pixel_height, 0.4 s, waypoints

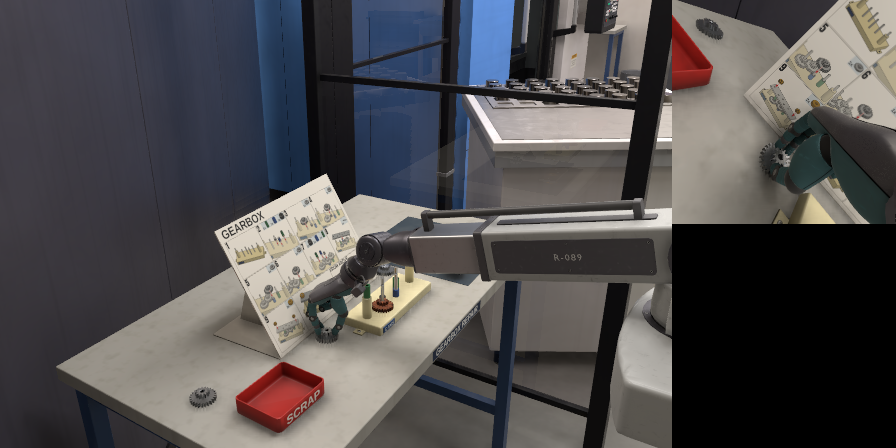R -45 754 1184, 0 100 0, -95 0 32, 20, tips 14 30 122, 24 65 123, 6 65 123, -8 28 64, -17 31 56. Base. Camera 778, -1 39 92, 100 3 0

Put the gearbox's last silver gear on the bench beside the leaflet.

R326327025500500500507t502497500i500504500m500504500r500500500l500500501
